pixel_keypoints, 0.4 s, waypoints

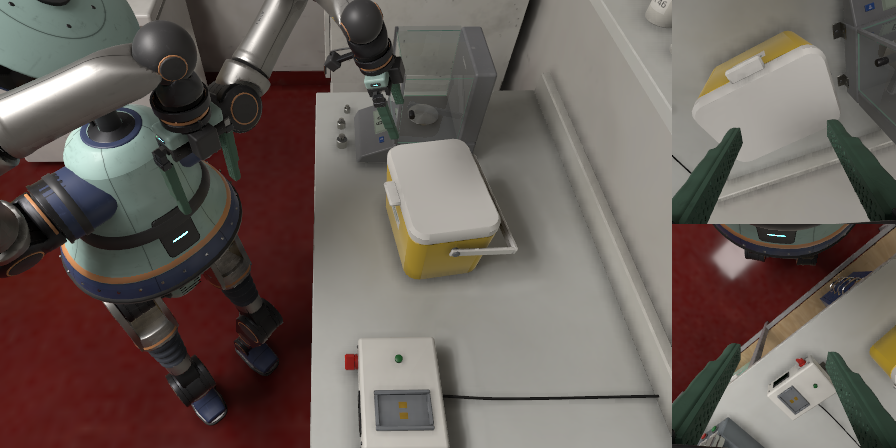R -187 -53 720, 1 59 80, 70 -58 42, 80. L 120 -216 970, 34 49 80, 17 -87 46, 79. Camera 1030, 0 -60 -80

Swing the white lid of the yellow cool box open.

R354354500 L527346569549373549556396578
